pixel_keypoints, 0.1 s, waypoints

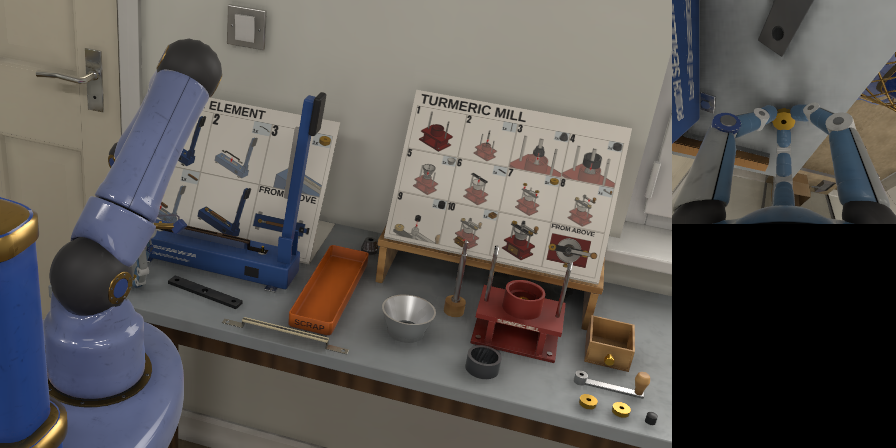R -395 102 1705, -9 87 48, -42 40 -81, 21, tips 0 -18 147, 16 8 146, -17 9 146. Base. Camera 947, 9 -88 -47

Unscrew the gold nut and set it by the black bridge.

R296495500304568502290584499t500498500i501501500m499501500 B500500500
